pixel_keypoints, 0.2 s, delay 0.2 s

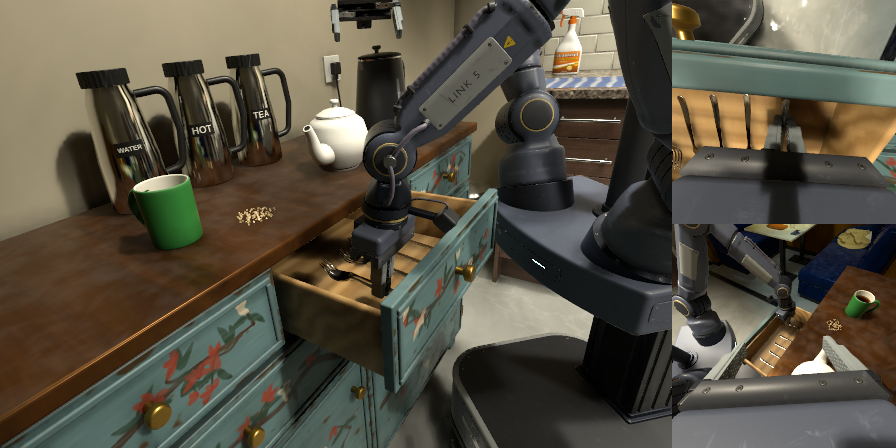R 63 -377 749, 4 87 -49, -100 5 1, 110. L 72 100 606, 1 88 48, -59 39 -71, 7. Camera 412, -9 -90 -42

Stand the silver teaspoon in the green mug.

R526161500564210500498215500 L557413414549533426555524420
